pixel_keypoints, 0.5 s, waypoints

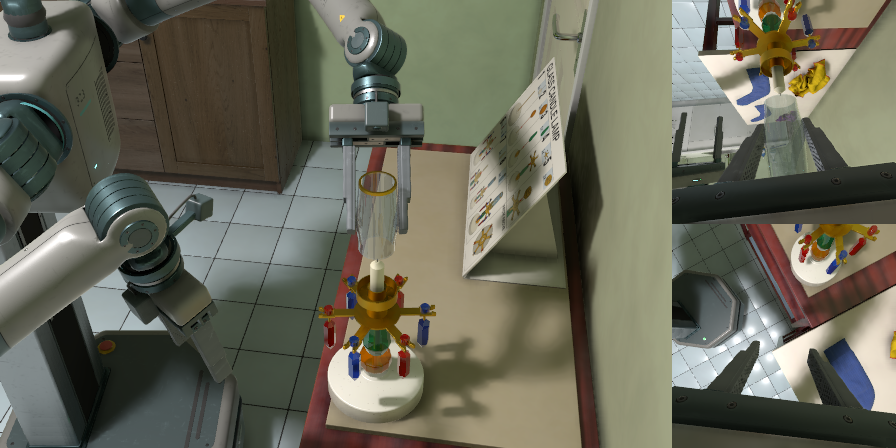R -174 164 985, 17 67 73, 69 45 -57, 75. L 55 0 1028, 0 96 -27, 100 0 -3, 58. Camera 988, -2 -78 -63

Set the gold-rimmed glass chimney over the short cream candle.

R335604500 L539429529566551530513551529
